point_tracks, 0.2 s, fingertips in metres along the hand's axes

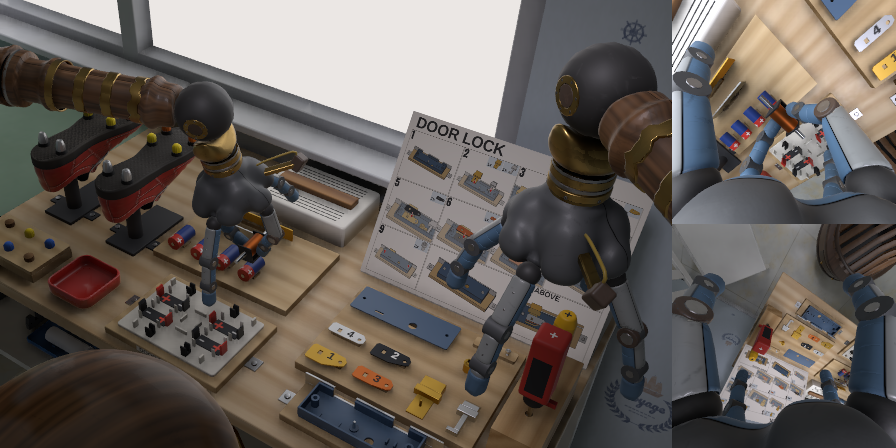R 217 110 846, -5 79 61, -71 -45 54, 195, tips 0 -110 179, 109 0 179, 0 109 179, -109 0 179. L -137 33 1295, 16 67 73, 85 29 -45, 17, tips 0 18 178, 120 0 175, 0 -19 178, -120 0 175. Base. Camera 936, 5 -79 -61
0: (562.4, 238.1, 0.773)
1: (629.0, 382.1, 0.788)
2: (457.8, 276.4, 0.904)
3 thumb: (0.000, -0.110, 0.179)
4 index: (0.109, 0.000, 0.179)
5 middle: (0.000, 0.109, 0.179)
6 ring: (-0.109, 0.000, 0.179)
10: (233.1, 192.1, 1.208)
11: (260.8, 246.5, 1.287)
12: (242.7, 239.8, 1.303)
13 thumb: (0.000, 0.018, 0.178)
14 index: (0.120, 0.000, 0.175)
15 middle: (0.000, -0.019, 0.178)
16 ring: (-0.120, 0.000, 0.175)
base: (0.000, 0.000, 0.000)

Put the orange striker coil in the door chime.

0: (562.3, 238.0, 0.773)
1: (629.1, 381.9, 0.787)
2: (457.9, 276.3, 0.904)
10: (201.4, 205.4, 1.180)
11: (231.0, 258.4, 1.261)
12: (220.2, 254.6, 1.272)
13 thumb: (0.000, 0.000, 0.168)
14 index: (0.118, 0.000, 0.177)
15 middle: (0.000, 0.005, 0.163)
16 ring: (-0.118, 0.000, 0.176)
